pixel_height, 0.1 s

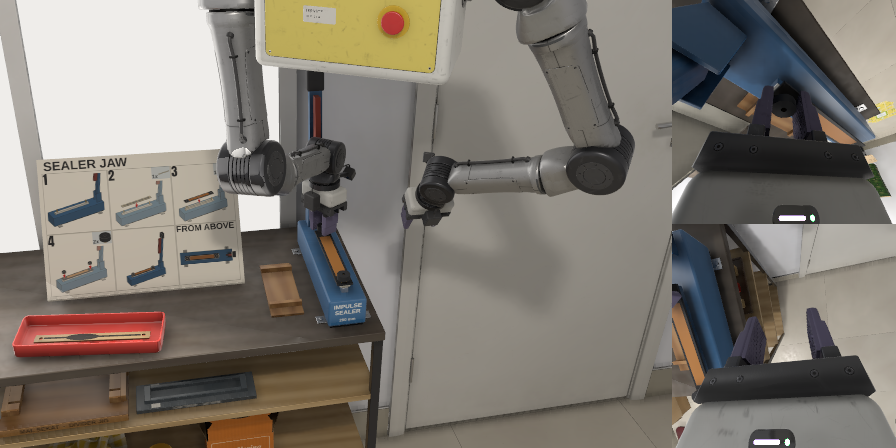R 206 825 1508, -13 82 56, 98 0 22, 52. L -4 872 1547, 0 100 0, 70 0 -71, 27. Base. Camera 979, 1 49 87, 100 -3 0

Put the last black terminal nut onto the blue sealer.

R418217154 L323224107501522499489 B500500500
